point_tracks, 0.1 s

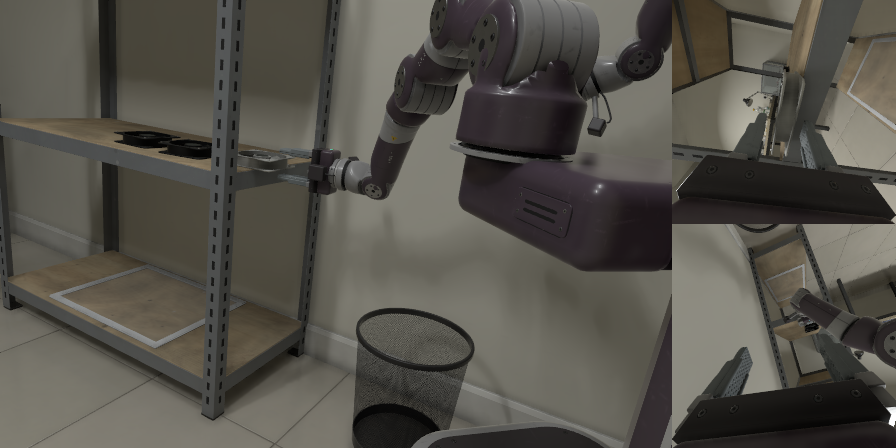R 331 -205 933, -78 32 54, -56 5 -83, 94. L -114 -135 1103, -91 -20 35, -11 96 26, 49. Camera 794, 11 -96 -27
0: (572.9, 86.3, 0.868)
1: (515.3, 119.7, 0.980)
2: (499.4, 111.6, 0.886)
10: (333.2, 171.9, 1.060)
11: (283.6, 178.2, 1.111)
12: (286.1, 148.2, 1.094)

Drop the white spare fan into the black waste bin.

0: (573.0, 86.4, 0.868)
1: (515.3, 119.8, 0.980)
2: (499.4, 111.7, 0.886)
10: (325.2, 170.5, 1.067)
11: (276.4, 176.9, 1.119)
12: (278.7, 147.1, 1.101)
